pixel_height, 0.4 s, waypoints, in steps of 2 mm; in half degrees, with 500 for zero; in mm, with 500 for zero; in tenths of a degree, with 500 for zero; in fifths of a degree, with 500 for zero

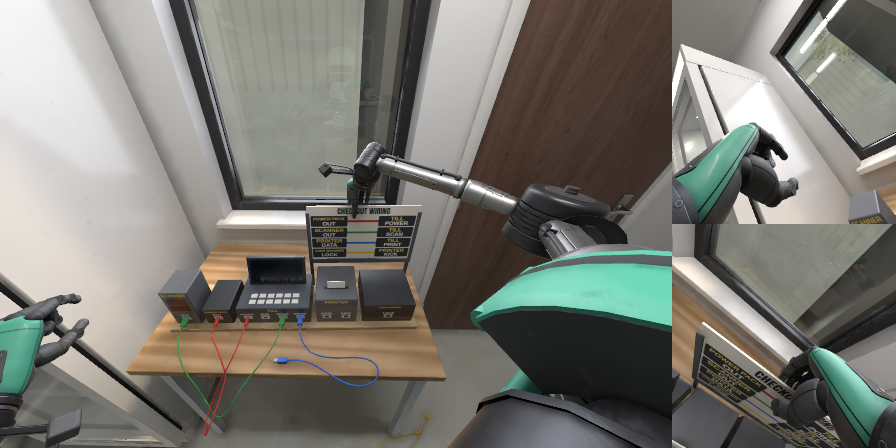R 54 363 601, 0 100 0, -6 0 100, 22, tips 15 29 125, 21 65 125, 4 66 125, -12 66 121, -28 68 109. L -461 355 238, -26 47 85, 14 88 -44, 17, tips 15 -24 124, 15 -69 126, 6 -43 74, -10 -40 66, -21 -39 60. Base. Head -32 34. Camera 1529, 0 57 82, 100 0 0

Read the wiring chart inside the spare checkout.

R352210583500500500484t500509500i500493500m500491500r500493500l500491500 L075312587500500500501t500500500i500500500m500500500l500500499 B500500501
